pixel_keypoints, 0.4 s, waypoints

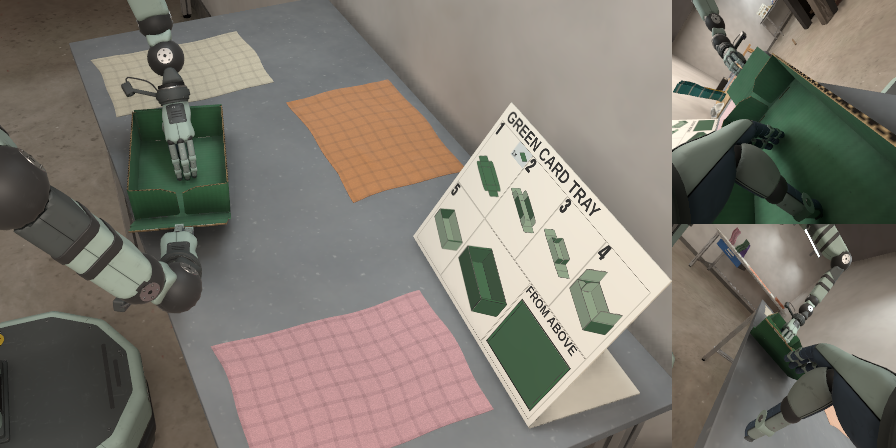R -259 69 1272, -8 39 92, -12 -92 38, 81, tips 13 -11 103, 18 90 104, 3 90 105, -11 90 102. L -313 -125 1551, 0 75 66, -28 -63 72, 81, tips 12 12 102, 18 -89 104, 3 -90 105, -11 -90 102. Base. Camera 982, 2 -73 -68

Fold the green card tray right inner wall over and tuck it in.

R332488508343570510340490506i500500500m500500500r500500500 L334335506340391504347431507t499494501i500500500m500509502r500501500 B500500500
